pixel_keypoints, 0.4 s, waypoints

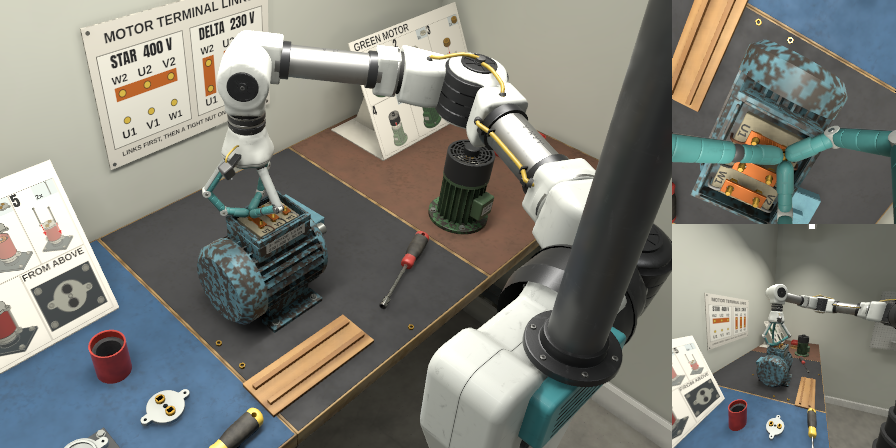R -152 -1 1167, -5 76 65, -67 -50 54, 4, tips 0 -8 166, 8 4 167, -7 5 167. Base. Camera 947, 5 -76 -65

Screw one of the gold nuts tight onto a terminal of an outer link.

R412417500418503501412495499t500499500i500500501m500500501 B500500500
